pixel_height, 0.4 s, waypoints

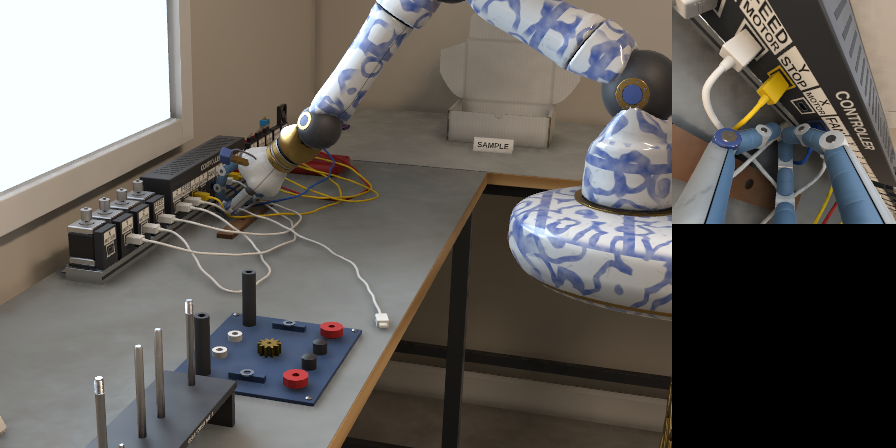R -192 503 1690, -68 63 37, 14 -38 91, 5, tips 0 -13 145, 4 3 141, -10 8 145. Base. Camera 527, 1 31 95, 100 -2 0

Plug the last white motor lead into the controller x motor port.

R226199029500500500495t500505498i500500500m505494497
